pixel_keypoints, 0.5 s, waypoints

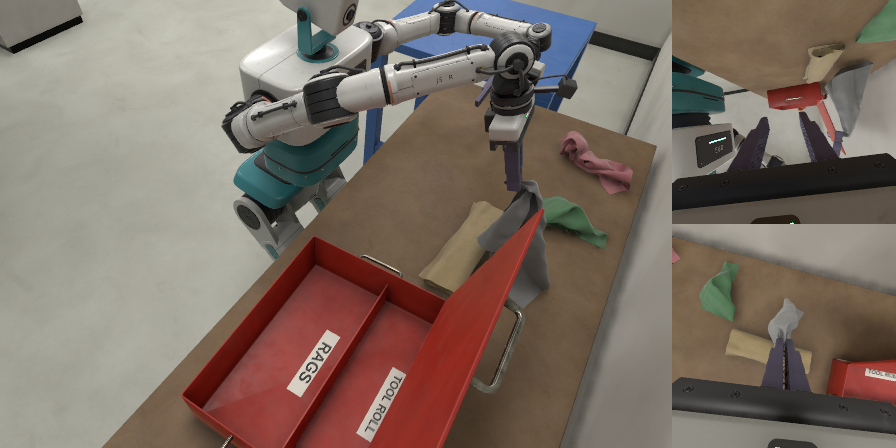R 349 -81 894, 27 73 63, -47 67 -57, 4. L 403 -312 1202, -60 77 -21, 77 49 -41, 50. Base. Camera 904, 1 -65 -76

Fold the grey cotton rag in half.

R666287483673371476670379480 L675274500 B500500500
